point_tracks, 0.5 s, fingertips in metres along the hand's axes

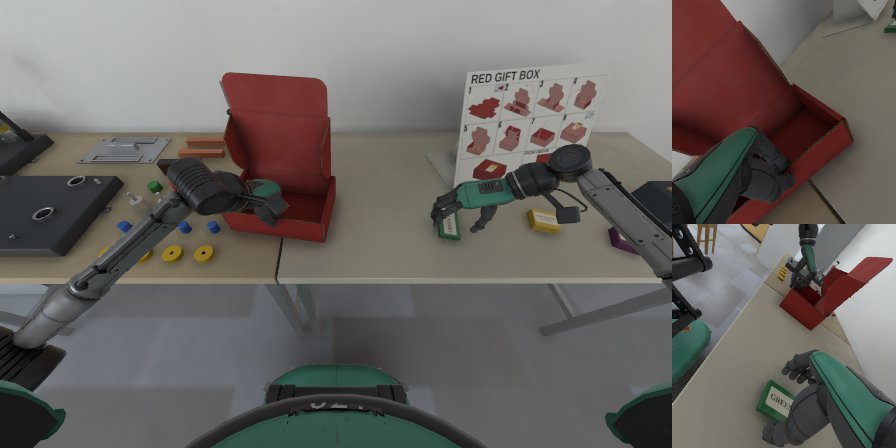R 292 2 546, -5 59 81, -97 -21 9, 74, tips 15 2 124, 21 91 125, 4 91 125, -12 92 122, -27 93 108. L -141 -11 519, 1 60 80, -27 77 -58, 0, tips 15 -37 124, 21 -50 125, 5 -49 124, -12 -48 121, -27 -48 109. Base. Head 0 45. Camera 1276, 0 -60 -80
0: (483.6, 188.6, 0.449)
1: (474.6, 227.8, 0.542)
2: (435.1, 219.8, 0.550)
3 thumb: (0.015, 0.002, 0.124)
4 index: (0.021, 0.091, 0.125)
5 middle: (0.004, 0.091, 0.125)
6 ring: (-0.012, 0.092, 0.122)
7 little: (-0.027, 0.093, 0.108)
10: (259.8, 179.0, 0.423)
11: (272.3, 221.6, 0.513)
12: (276.1, 215.1, 0.525)
13 thumb: (0.015, -0.037, 0.124)
14 index: (0.021, -0.050, 0.125)
15 middle: (0.005, -0.049, 0.124)
16 ring: (-0.012, -0.048, 0.121)
17 little: (-0.027, -0.048, 0.109)
base: (0.000, 0.000, 0.000)
head: (0.001, 0.785)

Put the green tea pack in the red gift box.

0: (483.7, 188.5, 0.449)
1: (474.6, 227.8, 0.542)
2: (435.1, 219.8, 0.550)
3 thumb: (0.015, 0.003, 0.124)
5 middle: (0.004, 0.092, 0.125)
7 little: (-0.027, 0.092, 0.108)
10: (294.3, 187.8, 0.410)
11: (301.3, 230.0, 0.500)
12: (303.7, 223.0, 0.511)
13 thumb: (0.017, -0.059, 0.115)
14 index: (0.020, -0.039, 0.121)
15 middle: (0.005, -0.047, 0.123)
16 ring: (-0.012, -0.046, 0.120)
17 little: (-0.027, -0.049, 0.109)
